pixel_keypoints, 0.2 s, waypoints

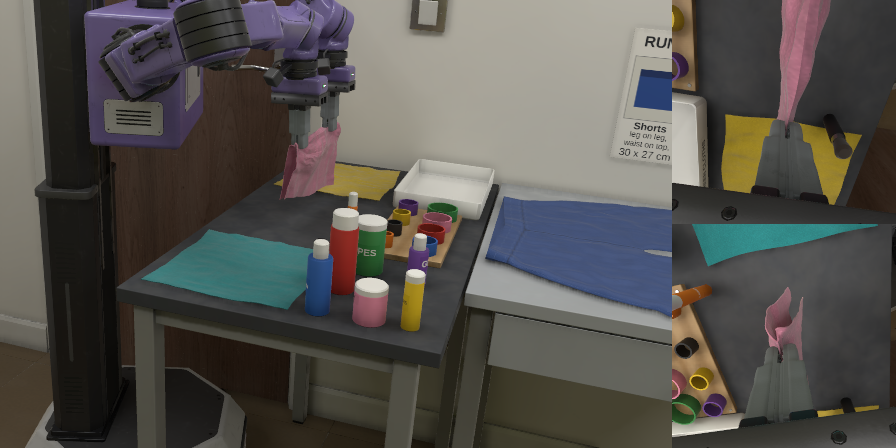R -68 -156 1411, -1 94 33, -95 -12 30, 3. L -13 -208 1567, -2 95 33, -95 -12 30, 2. Base. Camera 517, 7 -94 -34

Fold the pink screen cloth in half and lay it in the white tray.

R477277509484372508475372507 L504261509503347508510347509 B500500500
